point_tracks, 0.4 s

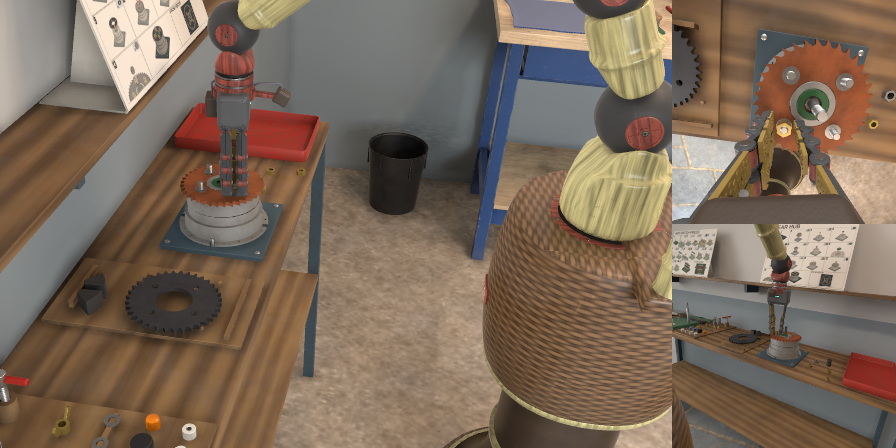R -179 -77 1346, -6 84 54, -5 -55 84, 24. Base. Camera 800, 6 -84 -54
0: (233.6, 117.5, 1.281)
1: (233.5, 185.6, 1.328)
2: (235.0, 173.2, 1.365)
base: (0.000, 0.000, 0.000)

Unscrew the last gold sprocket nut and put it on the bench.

0: (233.2, 117.4, 1.282)
1: (223.8, 182.8, 1.334)
2: (244.5, 175.6, 1.360)
